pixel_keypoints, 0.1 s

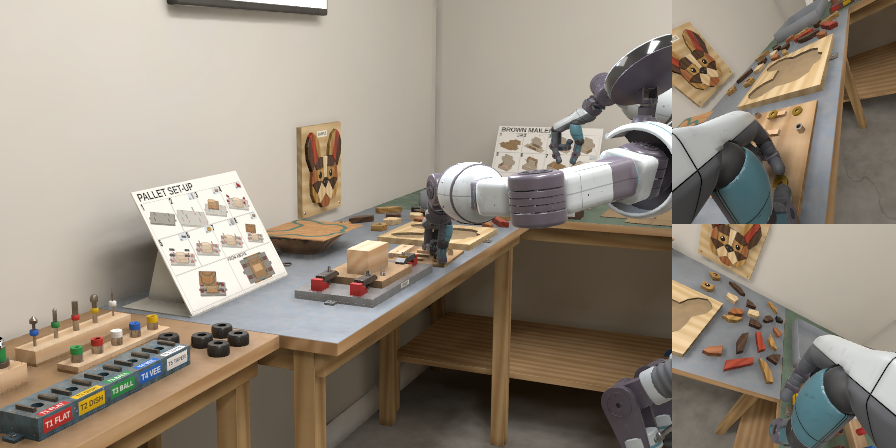R 742 -211 2937, 1 98 18, -75 -11 65, 14, tips 22 34 153, 23 82 155, 8 55 93. L 272 101 2457, -1 98 22, 20 22 -96, 5, tips 24 -40 133, 27 -76 135, 9 -55 92. Base. Camera 555, -1 -98 -18

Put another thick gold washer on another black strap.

R728345500733401499720400501t500500500i500500500m500500499 L601491500600556502598554498t501496498i501505498m500501496 B500500500
